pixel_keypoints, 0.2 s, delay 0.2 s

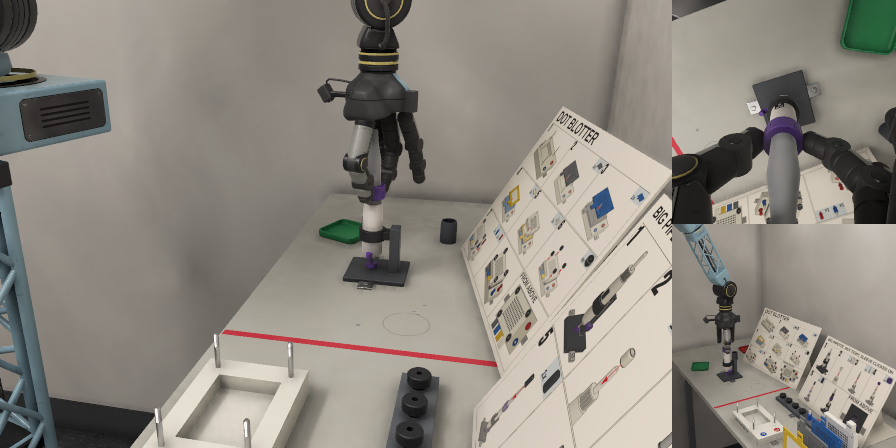R 62 -64 987, 0 94 34, 54 -29 79, 31, tips 0 -29 175, 30 101 174, 0 25 177, -30 99 175. Base. Camera 1250, 0 -94 -34

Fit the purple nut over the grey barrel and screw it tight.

R539327502526439521547439483t500527490i500495502m500461482r500496502 B500500500
